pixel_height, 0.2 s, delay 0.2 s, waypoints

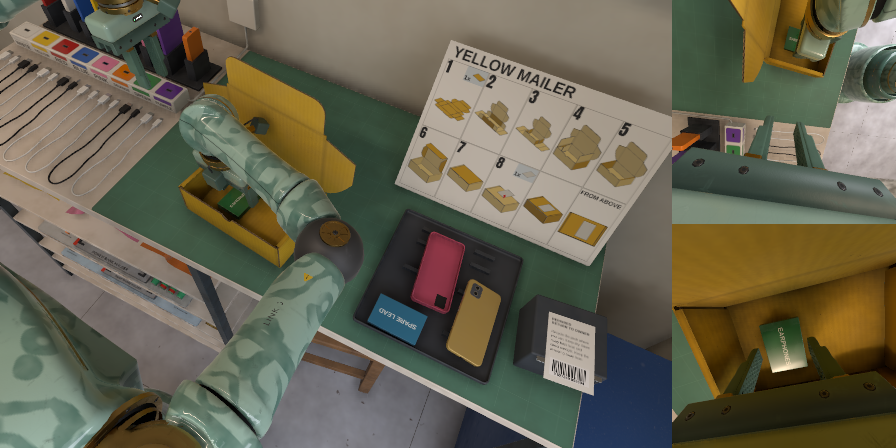R -145 710 520, 8 99 10, 84 -1 -55, 64. L -279 514 617, 9 99 -6, -52 0 -85, 29. Base. Camera 747, 6 84 54, 100 -7 0

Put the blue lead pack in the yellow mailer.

R242177106499498500500 L151073233 B500500501
